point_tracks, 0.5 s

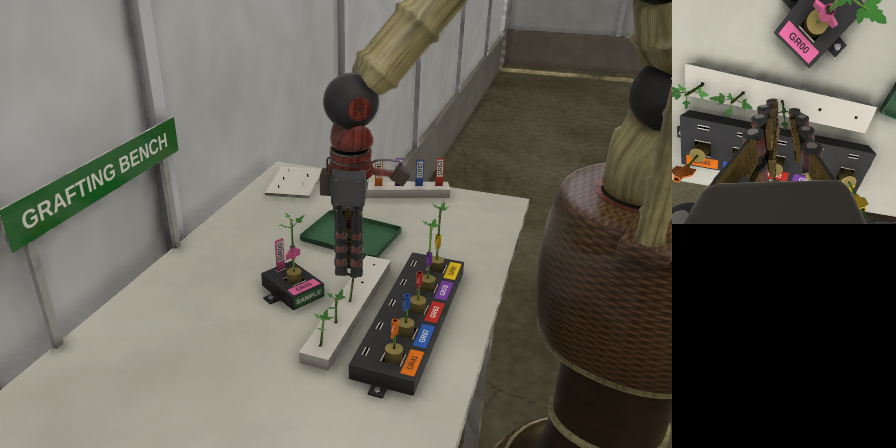R 23 63 1073, 0 88 47, 12 -47 87, 13. Base. Camera 669, -1 -88 -48
0: (349.3, 196.2, 1.016)
1: (347.7, 265.8, 1.058)
2: (349.7, 255.6, 1.087)
base: (0.000, 0.000, 0.000)

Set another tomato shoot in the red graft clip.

0: (356.5, 203.8, 1.028)
1: (348.3, 273.0, 1.066)
2: (350.2, 263.4, 1.096)
